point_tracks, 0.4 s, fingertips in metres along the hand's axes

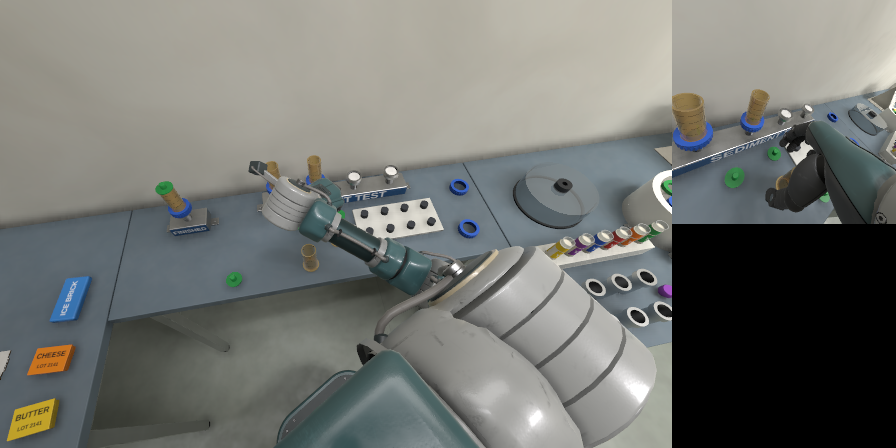R -48 -40 707, -14 37 92, 66 -65 36, 63, tips 15 8 124, 24 86 125, 6 85 125, -10 40 66, -22 39 60. Base. Head -38 58. Camera 709, 0 -53 -85
0: (319.9, 182.0, 0.597)
1: (303.4, 217.7, 0.692)
2: (326.8, 196.2, 0.722)
3 thumb: (0.015, 0.008, 0.124)
4 index: (0.024, 0.086, 0.125)
5 middle: (0.006, 0.085, 0.125)
6 ring: (-0.010, 0.040, 0.066)
7 little: (-0.022, 0.039, 0.060)
base: (0.000, 0.000, 0.000)
head: (-0.669, 1.004)

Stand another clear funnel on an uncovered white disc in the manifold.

0: (309.5, 197.2, 0.578)
1: (300.8, 239.8, 0.664)
2: (318.3, 212.8, 0.702)
3 thumb: (0.014, 0.008, 0.124)
7 little: (-0.021, 0.040, 0.059)
